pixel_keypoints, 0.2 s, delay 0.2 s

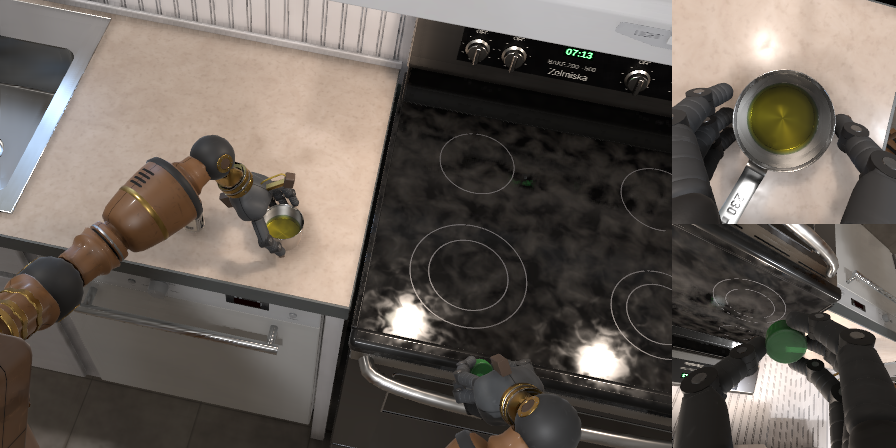R 218 222 1155, -14 -8 99, -93 35 -10, 32, tips 0 -23 144, 23 11 146, 0 26 146, -23 10 146. L -106 3 1497, 44 50 75, -3 84 -54, 89, tips 0 54 145, 23 -53 147, 0 -53 147, -23 -52 147. Camera 1306, 7 -54 -84

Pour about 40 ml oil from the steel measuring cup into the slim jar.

R674757500656714499633729500t500527488i500487495m500479492r500488494 L410452500441535501445468499t500494500i500504500m500505500r500505500
